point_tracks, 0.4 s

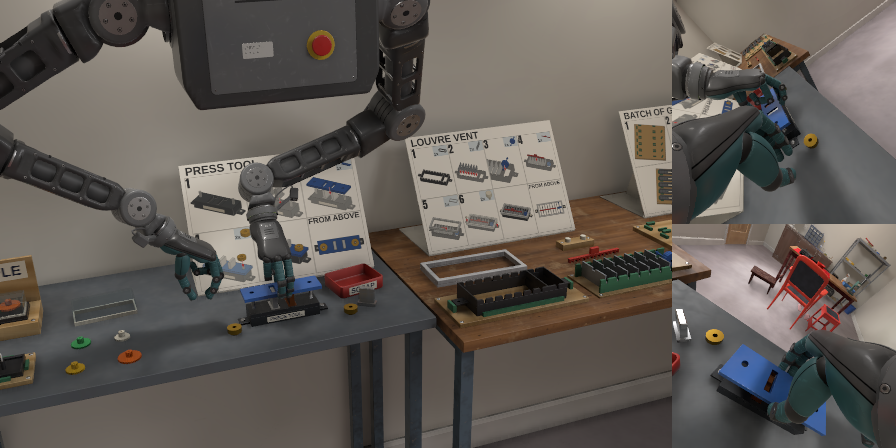R -115 128 1507, 4 92 38, 31 35 -88, 47, tips 15 16 124, 24 77 125, 6 78 125, -10 42 57. L -273 138 1456, 4 93 37, -95 15 -27, 17, tips 15 -31 124, 23 -63 125, 6 -63 126, -10 -40 67. Base. Camera 737, -4 -93 -37
0: (275.8, 231.7, 1.461)
1: (276.4, 277.7, 1.537)
2: (284.0, 291.4, 1.478)
3: (0.015, 0.016, 0.124)
4: (0.024, 0.077, 0.125)
5: (0.006, 0.078, 0.125)
6: (-0.010, 0.042, 0.057)
10: (193.2, 236.8, 1.412)
11: (190.5, 293.3, 1.451)
12: (209.1, 290.0, 1.461)
13: (0.015, -0.031, 0.124)
14: (0.023, -0.063, 0.125)
15: (0.006, -0.063, 0.126)
16: (-0.010, -0.040, 0.067)
base: (0.000, 0.000, 0.000)

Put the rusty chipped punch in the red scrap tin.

0: (297.7, 217.9, 1.466)
1: (298.1, 266.0, 1.535)
2: (304.7, 276.1, 1.489)
3: (0.017, 0.037, 0.120)
4: (0.022, 0.065, 0.123)
5: (0.006, 0.068, 0.122)
6: (-0.010, 0.042, 0.056)
10: (213.7, 233.7, 1.423)
11: (210.4, 289.8, 1.462)
12: (228.7, 286.6, 1.473)
13: (0.015, -0.030, 0.124)
16: (-0.010, -0.040, 0.066)
